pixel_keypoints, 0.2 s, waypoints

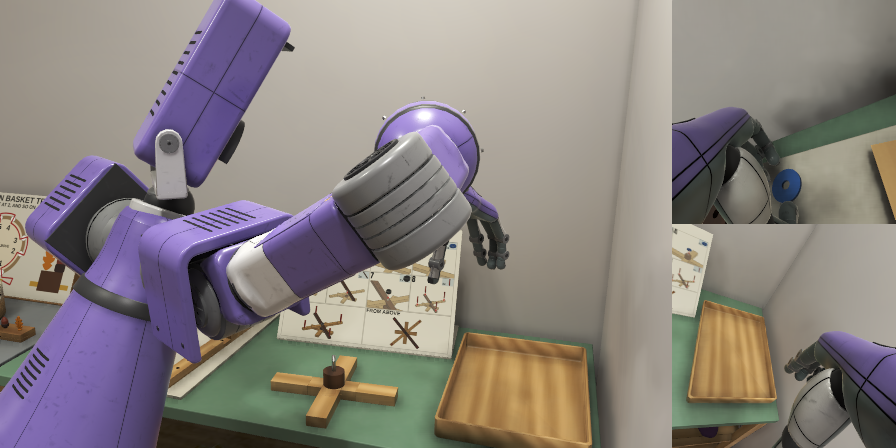R 182 63 986, 0 97 26, 76 -17 63, 96, tips 15 -12 123, 21 106 124, 4 106 125, -13 107 122. L -278 222 1828, 0 96 26, -1 26 -96, 26, tips 16 -19 107, 16 -75 108, 6 -44 74, -10 -40 66. Base. Camera 699, 0 -97 -26

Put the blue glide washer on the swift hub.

R627443500 L395560501396628498400617503t500500500i500500500m500501501r500500500 B500500500
